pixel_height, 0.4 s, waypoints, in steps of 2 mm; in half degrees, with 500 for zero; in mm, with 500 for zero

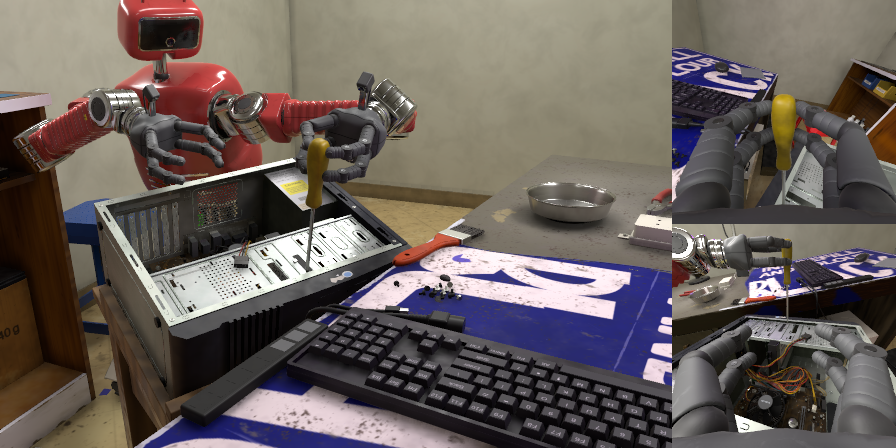R -241 237 1017, 76 31 -57, -63 13 -76, 70, tips 18 -43 146, 18 43 147, -18 43 147, -18 -43 147. L -27 193 824, -48 17 -86, -87 -21 44, 20, tips 18 17 146, 18 -18 145, -18 -16 146, -18 17 146. Camera 1104, -1 33 94, 100 2 0

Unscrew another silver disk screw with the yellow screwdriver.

R197160433500500500501t500499501i500500500m500500500r500500500 L320161454500500500485t500474487i501537479m501537478r501463479
